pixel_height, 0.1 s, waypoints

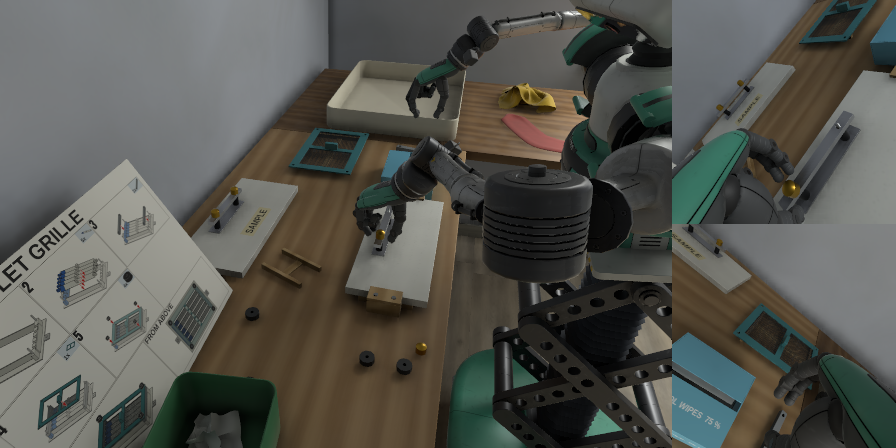R 232 483 1184, 0 100 1, -97 0 25, 34, tips 14 23 124, 24 71 126, 7 72 126, -10 40 66, -21 39 60. L 90 562 775, 1 100 0, 79 -1 -61, 33, tips 15 -23 124, 24 -70 125, 7 -70 125, -10 -40 66, -21 -39 60. Camera 638, 0 57 82, 100 0 0

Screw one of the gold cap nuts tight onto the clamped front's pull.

R426111155500500500501t500500500i500500500m500500500r500500500l500500500 L379230076499425501491t500496500i500505500m500505500r500500500l500500500
